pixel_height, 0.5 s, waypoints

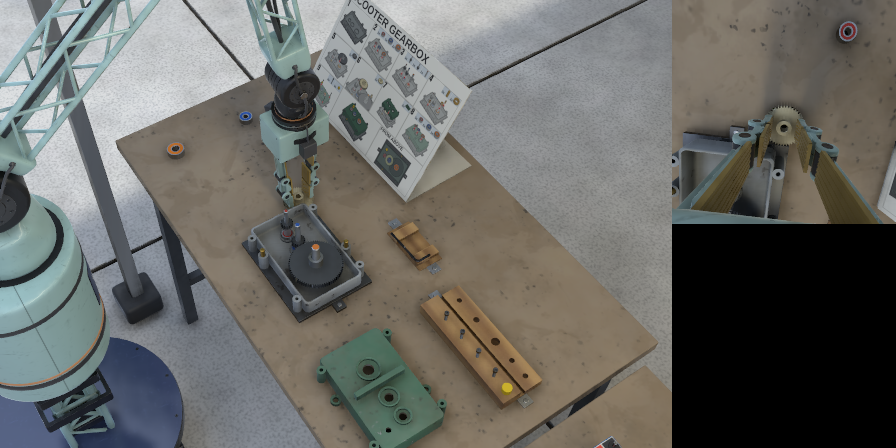R -83 1510 1236, 0 100 0, 84 0 55, 37. Camera 1547, 0 80 60, 100 0 0

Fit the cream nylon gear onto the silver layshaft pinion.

R297190037500500500463
